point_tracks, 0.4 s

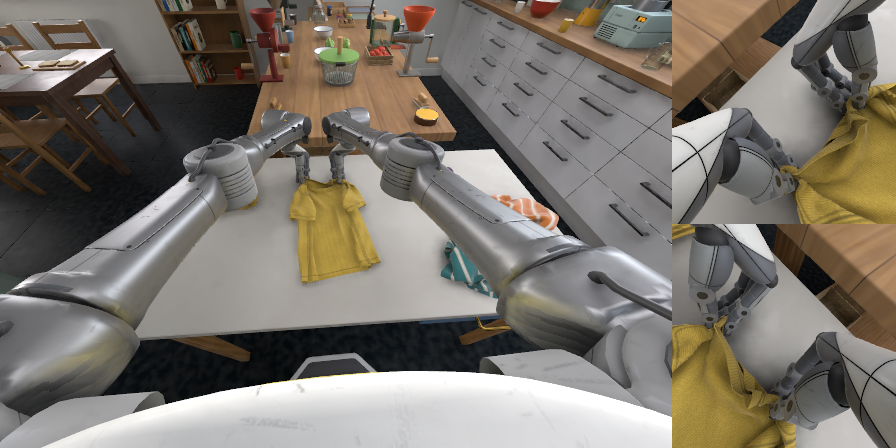R 7 -173 868, 3 90 44, -41 -39 83, 1, tips 17 40 136, 25 56 136, 7 57 137, -11 51 132. L -123 -167 859, 4 89 45, -28 44 -85, 0, tips 17 -43 135, 27 -57 137, 6 -48 133, -11 -51 132. Base. Camera 1414, 0 -60 -80
0: (335.8, 145.8, 0.815)
1: (337.8, 178.9, 0.859)
2: (335.6, 177.8, 0.876)
3: (0.017, 0.040, 0.136)
4: (0.025, 0.056, 0.136)
5: (0.007, 0.057, 0.137)
6: (-0.011, 0.051, 0.132)
10: (299.3, 146.6, 0.805)
11: (301.8, 180.1, 0.851)
12: (303.9, 178.6, 0.868)
13: (0.017, -0.043, 0.135)
14: (0.027, -0.057, 0.137)
15: (0.006, -0.048, 0.133)
16: (-0.011, -0.051, 0.132)
base: (0.000, 0.000, 0.000)

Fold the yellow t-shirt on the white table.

0: (335.7, 145.1, 0.814)
1: (337.9, 178.2, 0.859)
2: (335.8, 177.1, 0.876)
3: (0.020, 0.066, 0.126)
4: (0.022, 0.041, 0.130)
5: (0.006, 0.048, 0.132)
10: (299.3, 146.6, 0.804)
11: (301.6, 180.1, 0.850)
12: (303.7, 178.6, 0.867)
13: (0.019, -0.065, 0.126)
14: (0.022, -0.041, 0.130)
15: (0.006, -0.046, 0.132)
